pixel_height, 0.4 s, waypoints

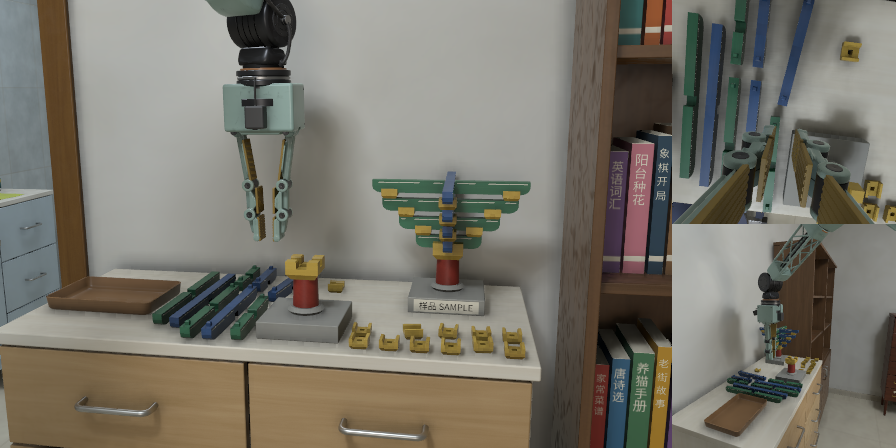R -117 230 1156, 1 100 0, 98 -1 -19, 21. Camera 378, 0 19 98, 100 1 0

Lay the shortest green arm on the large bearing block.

R239258065501499501499
